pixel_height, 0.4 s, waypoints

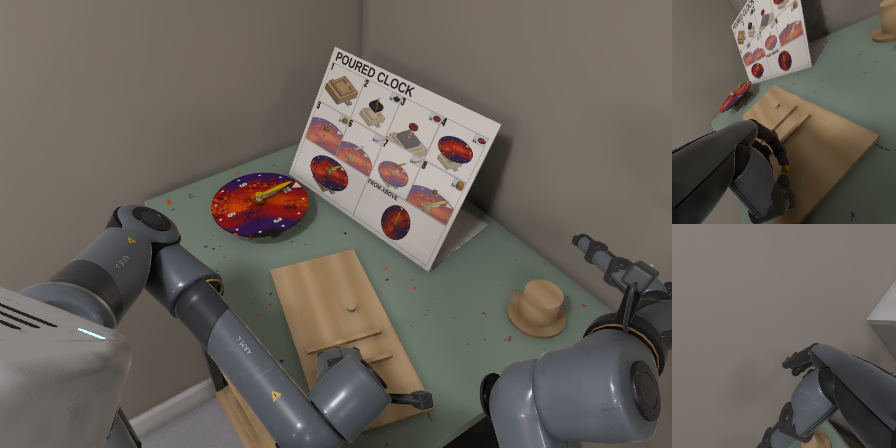R 319 430 411, 5 16 99, 97 21 -9, 96, tips 17 -13 122, 29 106 123, 6 107 125, -18 107 121. L 11 759 430, -1 100 -1, 15 0 -99, 2, tips 17 -32 107, 25 -57 109, 6 -44 71, -13 -40 63. Camera 783, -1 68 73, 100 1 0

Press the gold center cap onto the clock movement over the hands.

R636254353t500500500 L348396032500500500498t500498499i500502499m500500498r500499498
